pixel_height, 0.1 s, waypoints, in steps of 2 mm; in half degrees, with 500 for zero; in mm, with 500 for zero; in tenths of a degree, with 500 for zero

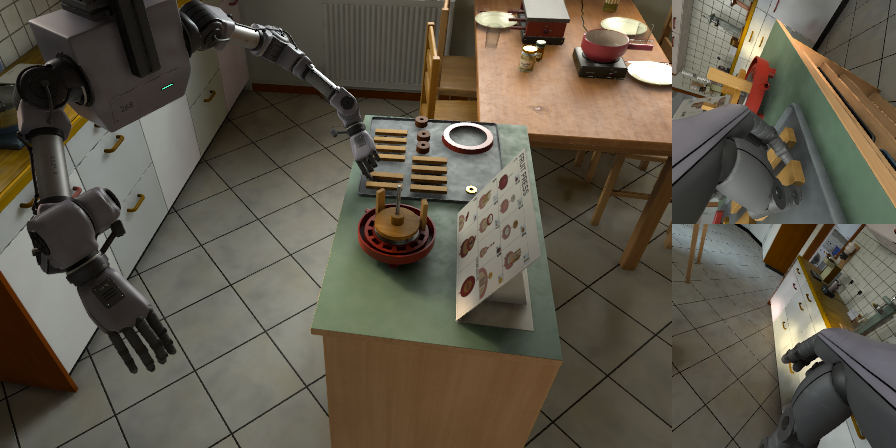R -348 747 548, 0 100 0, 78 0 -62, 96, tips 15 -12 123, 26 105 124, 5 106 125, -16 106 122, -40 102 103. L 88 1104 1461, 46 89 -8, 1 8 100, 11, tips 15 -28 125, 22 -65 126, 5 -44 72, -11 -40 64, -27 -38 58. Base. Camera 1929, -2 67 74, 100 3 0

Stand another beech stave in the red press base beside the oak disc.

R143334591 L380159437501499500489t501496499i500504499m500500499r500500500l500500500 B500500500
